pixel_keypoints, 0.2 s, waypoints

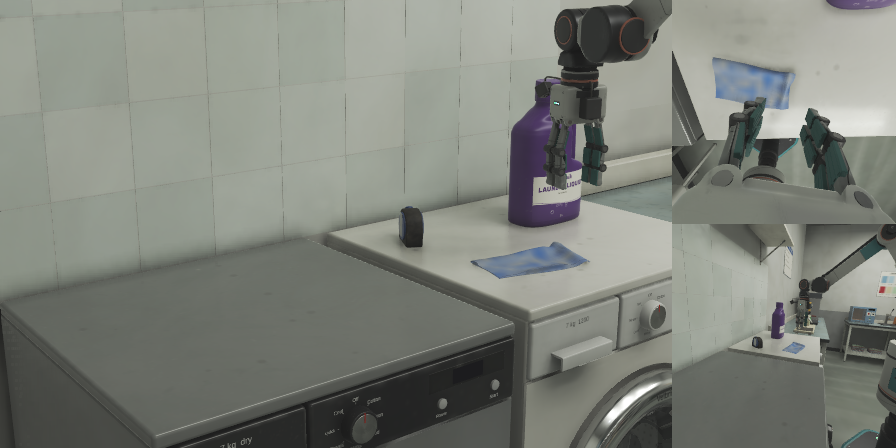R 421 -87 1746, 1 96 27, 94 -10 34, 60. Camera 552, -1 -96 -27

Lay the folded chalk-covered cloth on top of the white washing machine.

done
